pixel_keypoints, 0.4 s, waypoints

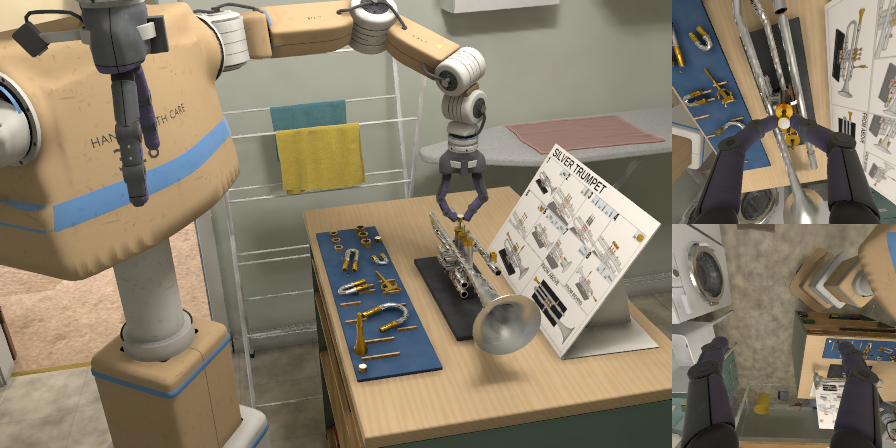R -186 -62 635, 6 89 44, -17 -43 89, 126, tips 0 -74 146, 0 74 147. L 260 -19 1360, 5 89 45, 100 -2 -7, 10, tips 0 14 145, 0 -13 146. Base. Camera 784, -6 -89 -44

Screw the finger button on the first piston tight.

R284217500302447500316370500 L624405499626487495619482504t500490496i500515493 B500500500
